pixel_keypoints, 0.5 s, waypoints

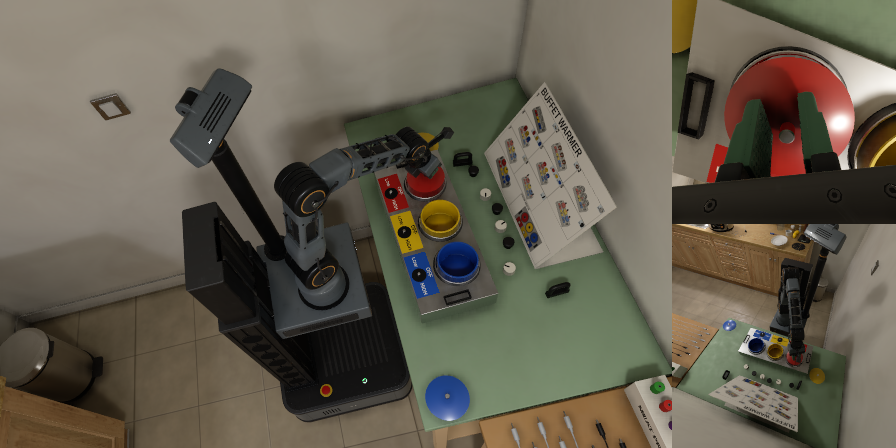R 267 -160 1485, 41 24 88, 67 58 -46, 24. Base. Camera 2240, -17 -49 -86

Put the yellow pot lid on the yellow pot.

R579365502582385504595400500 B500500500
